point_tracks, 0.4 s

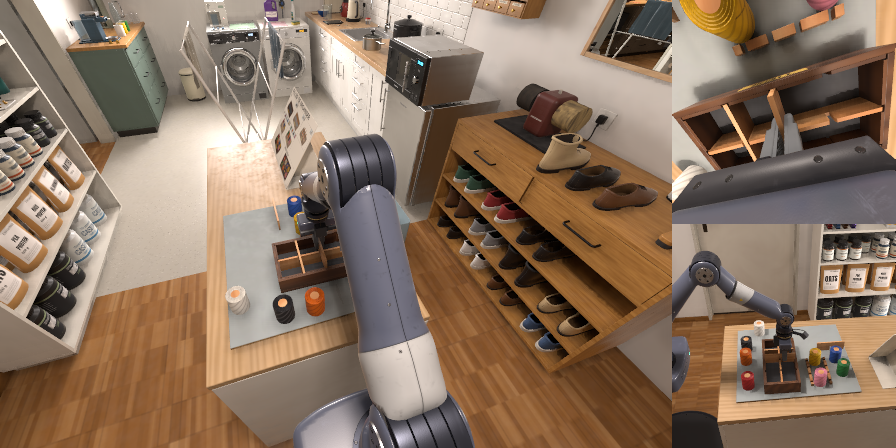R -52 62 888, 0 71 70, 96 -20 20, 5. Base. Camera 749, 0 -71 -70
0: (316.1, 214.5, 0.803)
1: (314.1, 243.8, 0.885)
2: (322.0, 242.0, 0.890)
base: (0.000, 0.000, 0.000)

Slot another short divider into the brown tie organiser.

0: (316.4, 217.1, 0.810)
1: (315.1, 245.8, 0.893)
2: (321.4, 244.4, 0.897)
